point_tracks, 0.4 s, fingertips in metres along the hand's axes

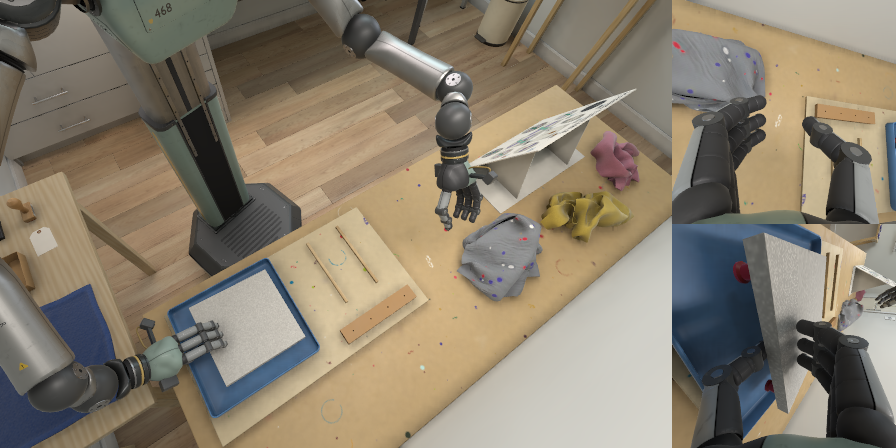R -282 267 800, 64 -10 76, 55 -63 -54, 28, tips 0 -23 144, 23 23 147, 0 23 147, -23 23 146. L 293 -13 852, 18 89 43, -79 39 -48, 42, tips 0 31 145, 23 -29 147, 0 -29 147, -23 -29 147. Camera 1751, 5 -45 -89
0: (157.3, 361.4, 0.708)
1: (207.6, 344.9, 0.813)
2: (215.2, 335.3, 0.786)
3 thumb: (0.000, -0.023, 0.144)
4 index: (0.023, 0.023, 0.147)
5 middle: (0.000, 0.023, 0.147)
6 ring: (-0.023, 0.023, 0.146)
10: (454.0, 170.4, 0.801)
11: (447.4, 222.4, 0.837)
12: (463.5, 212.7, 0.867)
13 thumb: (0.000, 0.031, 0.145)
14 index: (0.023, -0.029, 0.147)
15 middle: (0.000, -0.029, 0.147)
16 ring: (-0.023, -0.029, 0.147)

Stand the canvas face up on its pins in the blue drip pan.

0: (165.1, 357.6, 0.716)
1: (208.0, 347.5, 0.830)
2: (221.5, 333.4, 0.801)
3 thumb: (0.000, -0.036, 0.144)
4 index: (0.023, 0.029, 0.147)
5 middle: (0.000, 0.029, 0.146)
6 ring: (-0.023, 0.029, 0.146)
10: (454.1, 170.4, 0.801)
11: (447.4, 222.4, 0.837)
12: (463.6, 212.6, 0.867)
16 ring: (-0.023, -0.030, 0.147)
